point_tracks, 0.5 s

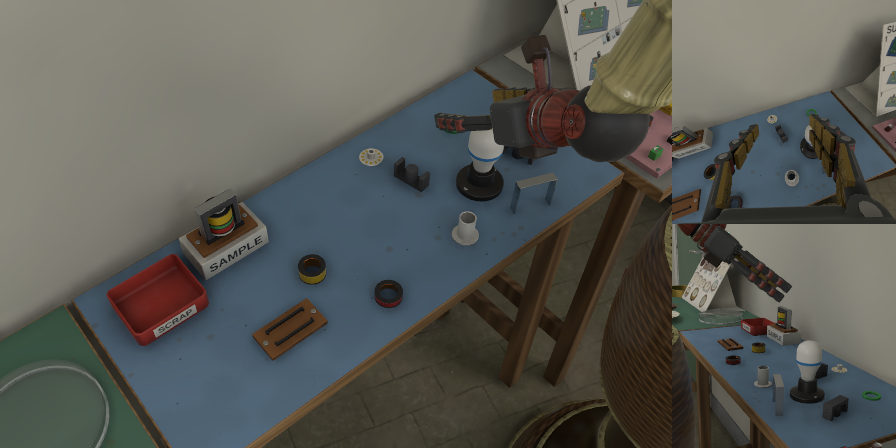R 191 -153 1010, -31 -17 93, 93 -26 26, 82. Camera 927, -3 -64 -77
0: (520.9, 115.3, 0.898)
1: (440.4, 120.4, 0.997)
2: (505.4, 103.8, 1.023)

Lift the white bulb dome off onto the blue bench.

0: (530.6, 49.9, 0.938)
1: (462.8, 89.8, 1.045)
2: (525.9, 73.2, 1.066)
